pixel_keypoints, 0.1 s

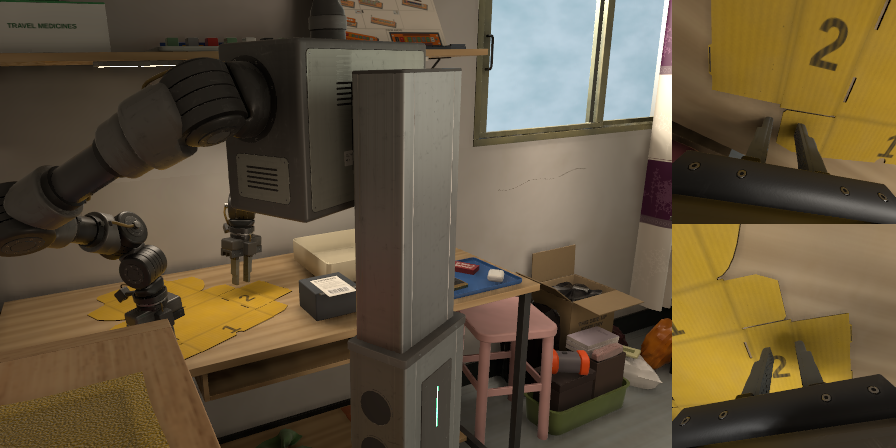R -267 154 1526, -4 98 19, 63 -12 77, 30. L -374 281 1182, 10 93 35, 63 -33 71, 30. Base. Camera 593, -3 -96 -27

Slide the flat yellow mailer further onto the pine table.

R422524474414591473427585474 L317618500339681502317700498 B500500500
